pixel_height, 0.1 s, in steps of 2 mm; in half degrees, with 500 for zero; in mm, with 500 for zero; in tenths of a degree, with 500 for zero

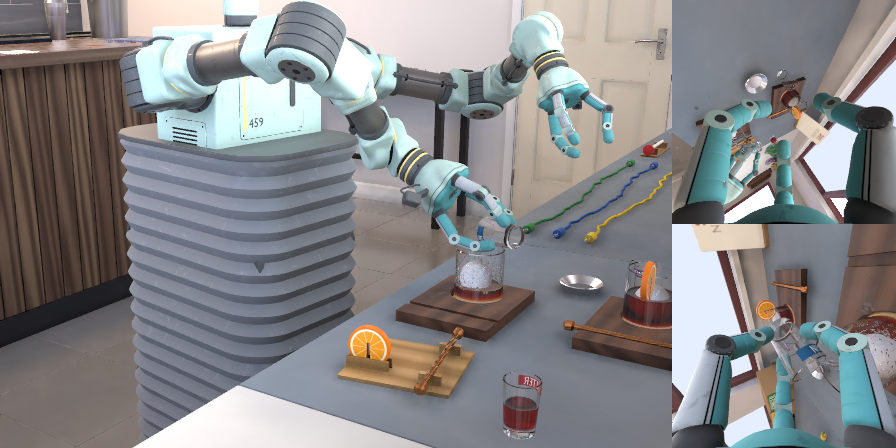R 250 348 1233, 73 46 -50, 0 74 67, 37, tips 0 -21 147, 26 14 147, -26 14 147. L 442 260 1475, 26 77 -59, 96 -27 6, 60, tips 0 44 146, 21 -12 147, -38 -23 147. Base. Camera 1249, 0 27 96, 100 0 0

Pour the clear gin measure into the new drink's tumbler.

R496222453479494494485t500501500i489498497m511498497 L582142495500500500501t500501500i500500500m500500500
